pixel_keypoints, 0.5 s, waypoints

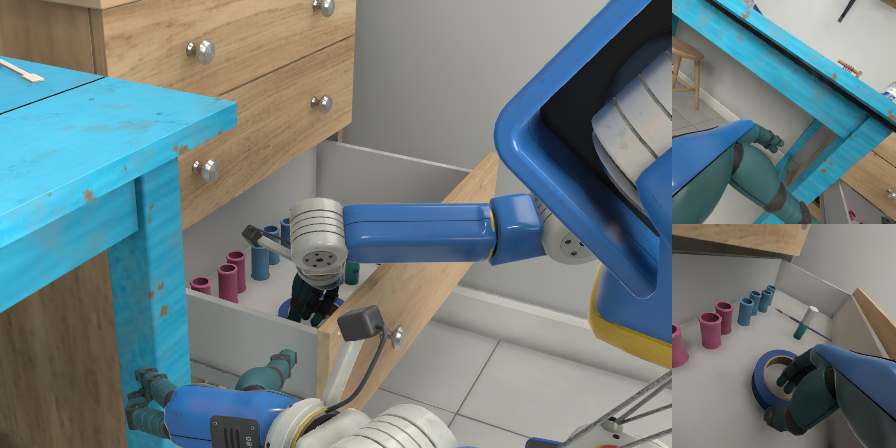R -49 140 1205, -32 83 45, 47 -27 84, 32, tips 15 23 124, 21 71 125, 4 70 125. L -99 122 685, -14 -17 97, 98 -15 12, 96, tips 15 12 123, 21 -106 124, 4 -106 125. Base. Camera 694, 3 -90 -44

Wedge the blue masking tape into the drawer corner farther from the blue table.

R492557506459664511471650501t500506500i500493500m500490500 L381809500449702500310736500 B500500500
